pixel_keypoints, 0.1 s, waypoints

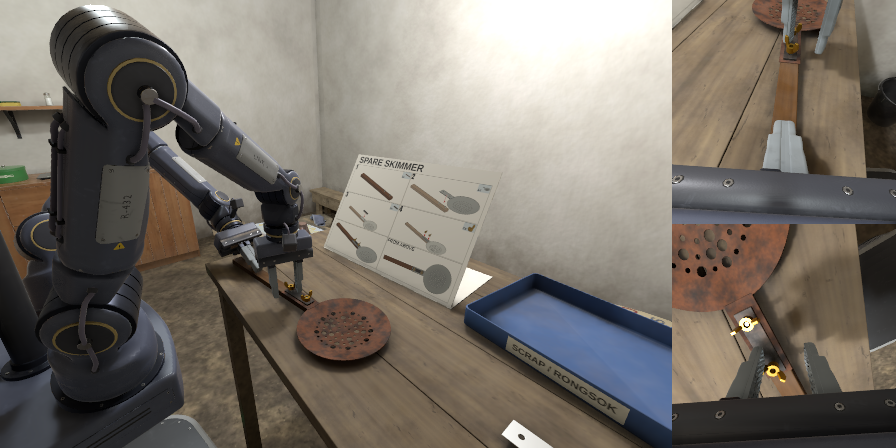R -105 138 671, 2 94 35, -91 16 -37, 40. L -199 107 790, 62 70 -35, -70 27 -66, 0. Base. Camera 400, -3 -94 -35

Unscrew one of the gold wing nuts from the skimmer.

R451515518470584517440595515 L398516502418570506424565506 B500500500
